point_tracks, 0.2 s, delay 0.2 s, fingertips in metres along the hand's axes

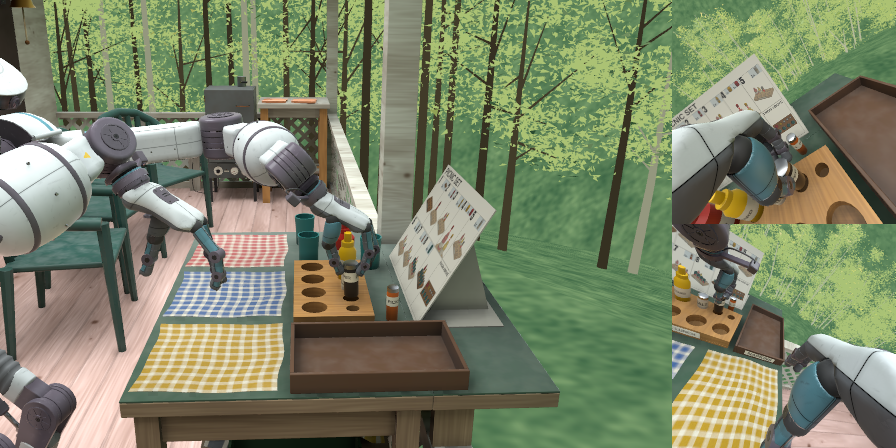R -276 86 1125, -1 95 31, 97 9 -24, 119, tips 21 -14 152, 30 130 154, 6 130 155. L 31 92 1369, 4 94 34, -100 6 -5, 24, tips 22 -36 153, 34 -79 154, 9 -81 155. Base. Camera 633, 1 -95 -31
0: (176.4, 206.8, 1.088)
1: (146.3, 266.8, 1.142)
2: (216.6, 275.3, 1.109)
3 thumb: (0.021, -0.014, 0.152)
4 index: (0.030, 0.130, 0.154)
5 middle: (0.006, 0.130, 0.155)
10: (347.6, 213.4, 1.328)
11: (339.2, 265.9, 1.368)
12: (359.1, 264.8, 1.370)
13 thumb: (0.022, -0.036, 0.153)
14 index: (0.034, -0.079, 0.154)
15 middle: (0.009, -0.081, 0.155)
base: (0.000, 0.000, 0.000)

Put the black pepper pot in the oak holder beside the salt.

0: (176.4, 206.8, 1.088)
1: (146.3, 266.8, 1.142)
2: (216.6, 275.2, 1.109)
10: (348.6, 214.9, 1.331)
11: (342.8, 267.2, 1.370)
12: (356.0, 266.6, 1.372)
13 thumb: (0.022, -0.053, 0.148)
14 index: (0.032, -0.072, 0.152)
15 middle: (0.008, -0.071, 0.151)
